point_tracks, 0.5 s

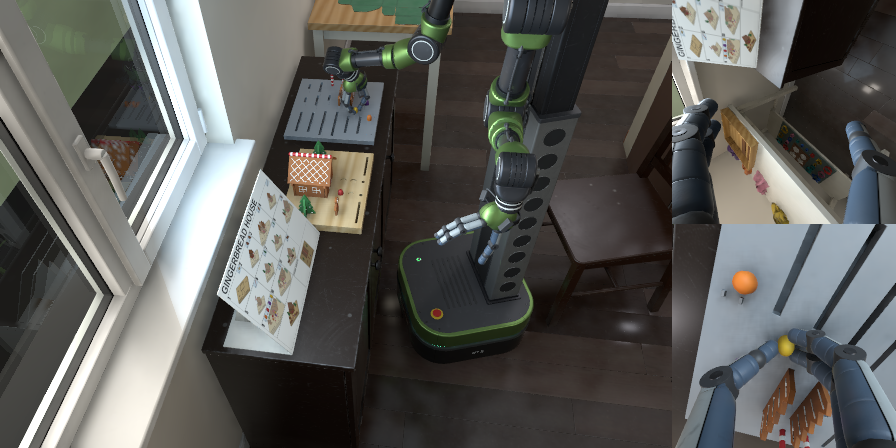R 74 -432 2108, 5 65 76, -93 31 -20, 9, tips 0 -14 146, 12 12 147, -12 12 146. L 302 57 1339, -61 66 45, 78 38 51, 126, tips 0 75 145, 12 -74 147, -12 -74 147. Base. Camera 2161, -5 -65 -76
0: (354.0, 80.0, 2.017)
1: (358.5, 106.0, 2.111)
2: (351.4, 108.1, 2.105)
3: (0.000, -0.014, 0.146)
4: (0.012, 0.012, 0.147)
5: (-0.012, 0.012, 0.146)
10: (499.9, 213.6, 1.285)
11: (482.2, 257.8, 1.376)
12: (441.4, 235.8, 1.302)
13: (0.000, 0.075, 0.145)
14: (0.012, -0.074, 0.147)
15: (-0.012, -0.074, 0.147)
base: (0.000, 0.000, 0.000)

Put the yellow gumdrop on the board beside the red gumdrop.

0: (353.7, 77.9, 2.003)
1: (357.1, 104.5, 2.096)
2: (352.2, 106.0, 2.092)
3: (0.000, -0.009, 0.144)
4: (0.012, 0.008, 0.146)
5: (-0.012, 0.008, 0.145)
10: (499.9, 213.6, 1.285)
11: (482.1, 257.8, 1.376)
12: (441.4, 235.8, 1.302)
